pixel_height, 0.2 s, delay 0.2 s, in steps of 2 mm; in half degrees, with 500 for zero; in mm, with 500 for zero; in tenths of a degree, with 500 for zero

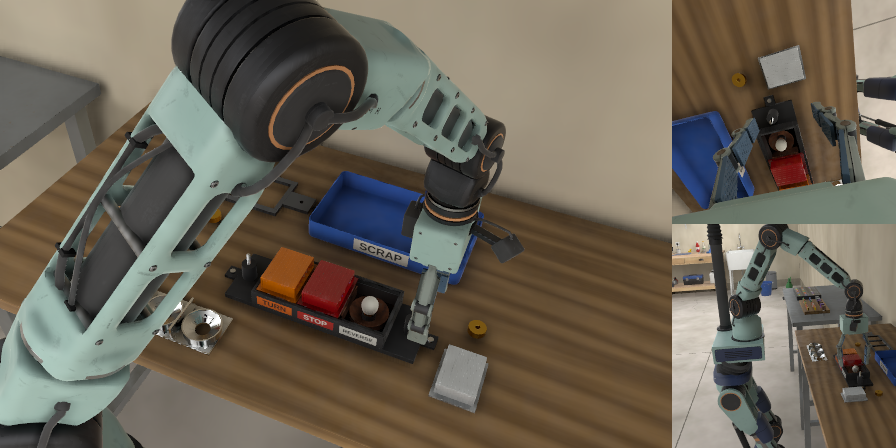R 156 678 567, 0 100 1, -39 1 -92, 87. Base. Camera 1660, 3 68 73, 100 -4 0

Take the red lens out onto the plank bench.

R355267490500500501500 B500500500
